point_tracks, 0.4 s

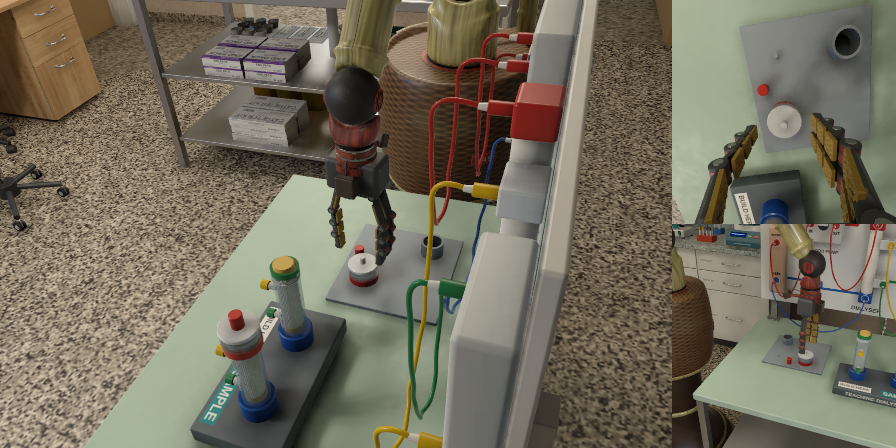R 44 34 992, 7 78 62, 88 24 -40, 71. Base. Camera 734, -8 -78 -62
0: (357.2, 185.5, 0.918)
1: (337.3, 235.8, 1.010)
2: (384.4, 249.0, 0.973)
base: (0.000, 0.000, 0.000)

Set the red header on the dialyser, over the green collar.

0: (358.9, 205.1, 0.942)
1: (339.3, 252.5, 1.035)
2: (385.4, 265.9, 0.998)
